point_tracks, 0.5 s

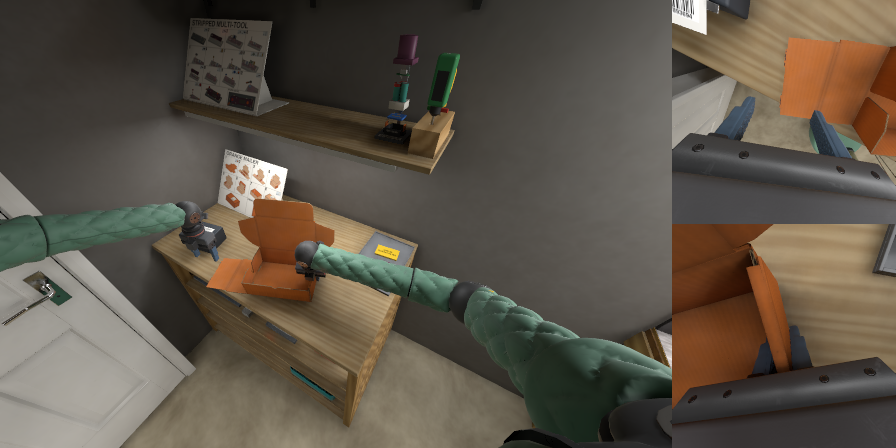R -87 216 1009, 4 56 83, 99 11 -12, 16. L -503 123 970, -2 75 66, 97 18 -17, 74. Base. Camera 851, 0 -75 -66
0: (309.9, 264.0, 0.910)
1: (309.1, 275.9, 1.011)
2: (317.9, 277.1, 1.007)
10: (194.6, 232.3, 0.890)
11: (216.2, 257.1, 0.962)
12: (194.9, 252.2, 0.978)
base: (0.000, 0.000, 0.000)

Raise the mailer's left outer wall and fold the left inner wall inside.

0: (310.1, 265.7, 0.915)
1: (309.6, 277.0, 1.018)
2: (318.0, 278.2, 1.014)
10: (191.3, 240.9, 0.963)
11: (212.0, 262.6, 1.038)
12: (190.9, 259.4, 1.048)
